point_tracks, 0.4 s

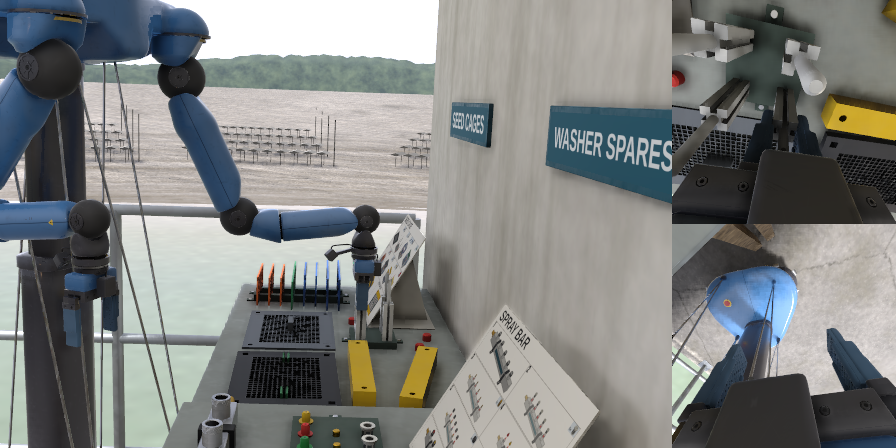R -474 210 1398, -4 98 17, -37 15 -92, 94. L 67 208 1872, -4 98 17, 3 17 -98, 25. Base. Camera 1459, 4 -98 -17
0: (90.2, 270.9, 1.377)
1: (111.0, 322.8, 1.450)
2: (70.8, 339.5, 1.346)
10: (362.6, 257.8, 1.852)
11: (361.2, 305.2, 1.850)
12: (360.0, 300.3, 1.895)
base: (0.000, 0.000, 0.000)

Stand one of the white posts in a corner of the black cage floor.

0: (90.2, 270.9, 1.377)
1: (110.9, 322.8, 1.450)
2: (70.8, 339.5, 1.346)
10: (363.1, 245.9, 1.847)
11: (361.6, 292.9, 1.850)
12: (360.7, 289.4, 1.884)
